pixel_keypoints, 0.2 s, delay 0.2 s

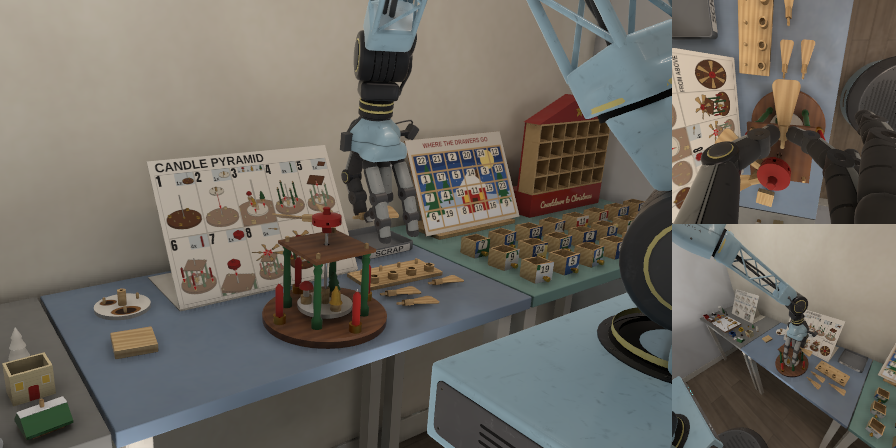R 55 -28 1159, -7 90 43, 54 40 -74, 6, tips 0 -17 175, 30 100 174, 0 12 178, -30 99 175. Camera 534, 3 -95 -30

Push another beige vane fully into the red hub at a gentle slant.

R526383500517471499523478504t500513495i500497501m500481491r500499500
